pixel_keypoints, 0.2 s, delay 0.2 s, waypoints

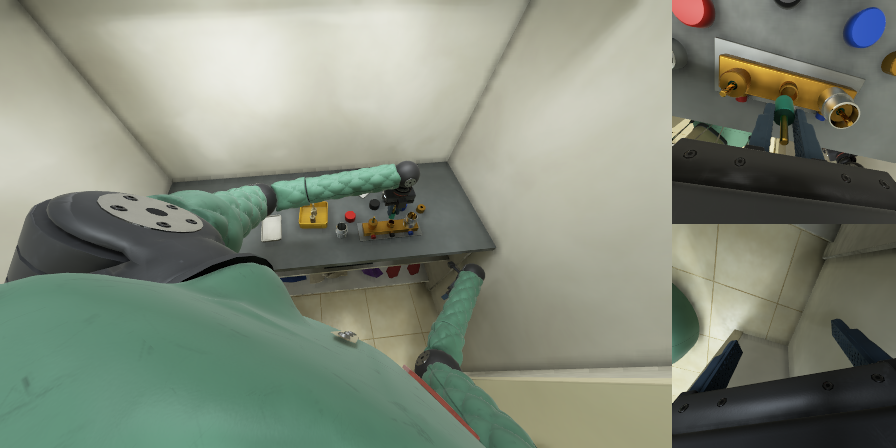R 571 325 1107, 1 56 83, 78 -52 35, 110. L 238 -51 929, 0 57 82, 99 -12 8, 23. Base. Head 34 55. Camera 1677, 0 -56 -83

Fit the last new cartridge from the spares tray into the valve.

R625584500 L563459527559486524554487526 B500500500
